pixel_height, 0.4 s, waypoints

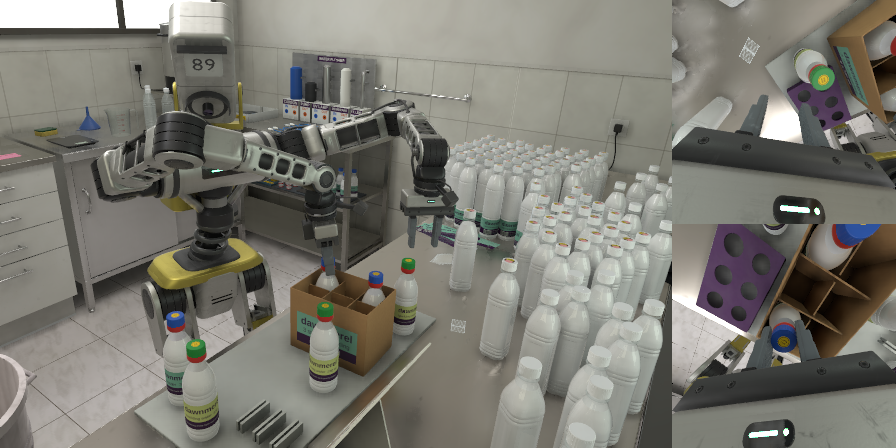R 0 509 990, 14 99 2, 15 0 -99, 30. L 214 469 1045, 0 100 0, -99 0 -14, 44. Base. Camera 687, 1 38 92, 100 -3 0

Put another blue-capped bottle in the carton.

R328265178500500500514 L422240218
